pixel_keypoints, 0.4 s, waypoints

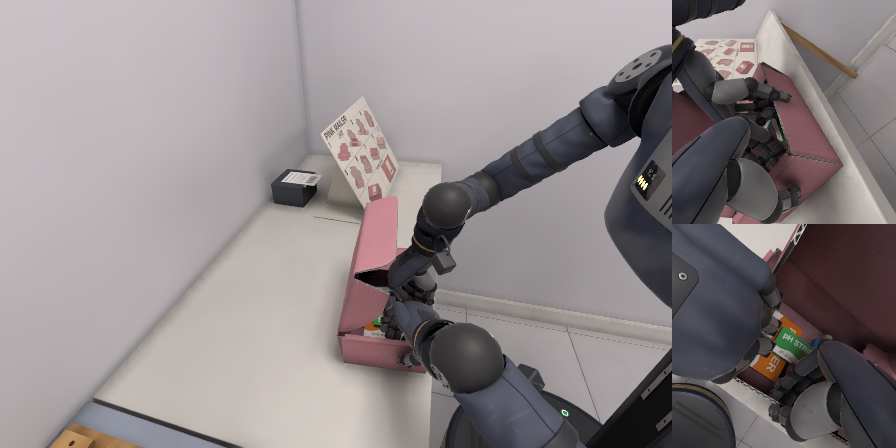R 164 158 626, 44 78 45, -88 26 41, 0, tips 15 34 124, 22 47 124, 5 50 125, -12 49 122, -27 49 109. L 115 212 553, -30 68 67, -20 65 -74, 23, tips 15 -29 123, 21 -67 125, 4 -65 125, -12 -62 121, -27 -63 109. Base. Camera 543, -4 -83 -56

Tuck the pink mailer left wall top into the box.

R556554508587618500577621501t504530486i497487493m500492496r501496498l500500500 L601633502565696512566673492t501498500i500503499m500500500r500500500l500499500 B500500500
